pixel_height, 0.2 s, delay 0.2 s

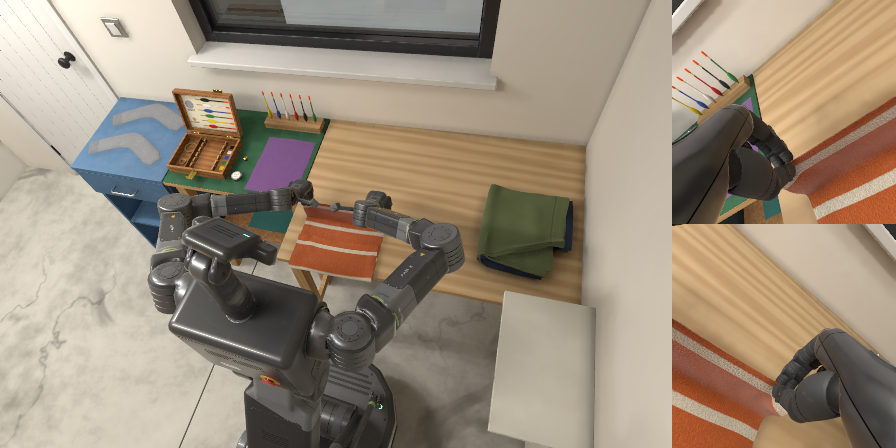R -65 1302 880, 3 99 11, 28 -11 95, 0, tips 16 45 122, 16 59 125, 4 55 125, -13 50 122, -27 52 110. L -292 1304 951, 4 99 10, -29 11 -95, 0, tips 14 -42 123, 17 -58 126, 4 -55 124, -12 -51 122, -28 -52 109. Base. Camera 1401, -13 83 54, 99 15 0

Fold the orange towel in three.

R374211097500500500500t503526486i504479491m500491496r500500500l500500500 L309201096500500500500t505471484i503522491m501509496r500501500 B500500500
